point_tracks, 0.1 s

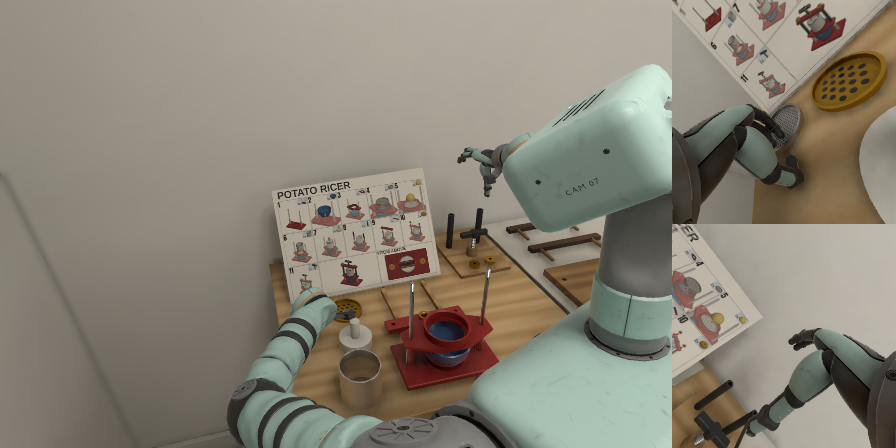R 351 -119 1105, -3 57 82, -38 -77 52, 81, tips 13 -21 98, 18 99 98, 4 100 99. L -65 255 1056, 2 79 61, 39 56 -73, 18, tips 13 -17 91, 14 -58 91, 5 -37 62. Base. Camera 745, -7 -86 -50
0: (487.3, 142.6, 1.006)
1: (483.3, 190.7, 1.079)
2: (461.8, 162.8, 1.131)
3: (0.013, -0.021, 0.098)
4: (0.018, 0.099, 0.098)
5: (0.004, 0.100, 0.099)
10: (305.2, 293.5, 0.982)
11: (311.0, 333.2, 1.042)
12: (305.7, 321.8, 1.069)
13: (0.013, -0.017, 0.091)
14: (0.014, -0.058, 0.091)
15: (0.005, -0.037, 0.062)
base: (0.000, 0.000, 0.000)

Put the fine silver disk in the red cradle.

0: (487.4, 142.6, 1.006)
1: (483.4, 190.7, 1.079)
2: (461.8, 162.8, 1.131)
10: (305.2, 294.9, 0.984)
11: (311.0, 334.7, 1.043)
12: (305.4, 322.6, 1.072)
13: (0.013, -0.013, 0.091)
14: (0.014, -0.053, 0.091)
15: (0.005, -0.036, 0.063)
